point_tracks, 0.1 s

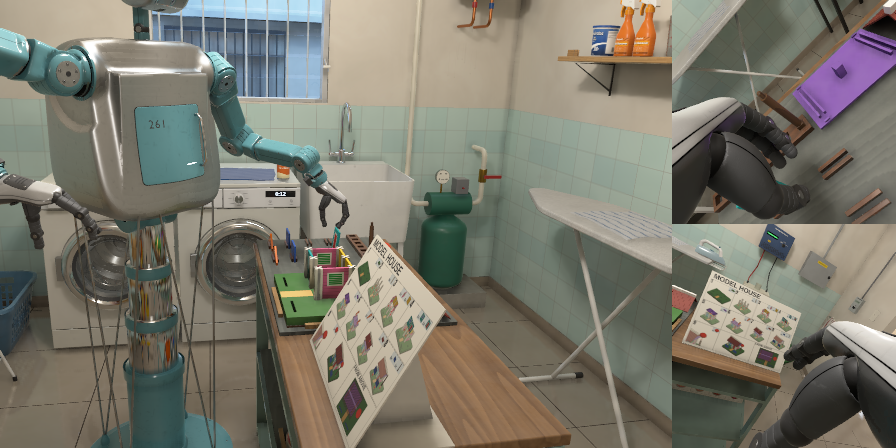R -478 22 1030, 30 84 46, 95 -21 -25, 96, tips 15 -12 123, 21 106 124, 4 106 125. L -13 -2 1856, -13 96 26, -97 -7 -23, 29, tips 15 -25 124, 24 -69 125, 6 -69 125. Base. Camera 1450, 4 -96 -27
0: (28.2, 176.4, 0.975)
1: (38.1, 242.0, 1.044)
2: (92.6, 228.8, 1.016)
3: (0.015, -0.012, 0.123)
4: (0.021, 0.106, 0.124)
5: (0.004, 0.106, 0.125)
10: (335.6, 185.8, 1.826)
11: (323.3, 221.9, 1.850)
12: (338.3, 223.0, 1.862)
13: (0.015, -0.025, 0.124)
14: (0.024, -0.069, 0.125)
15: (0.006, -0.069, 0.125)
base: (0.000, 0.000, 0.000)

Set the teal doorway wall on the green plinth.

0: (28.2, 176.5, 0.975)
1: (38.1, 242.1, 1.044)
2: (92.6, 229.0, 1.016)
10: (339.7, 184.6, 1.876)
11: (326.8, 219.5, 1.900)
12: (341.3, 220.9, 1.912)
13: (0.015, -0.024, 0.124)
15: (0.006, -0.068, 0.125)
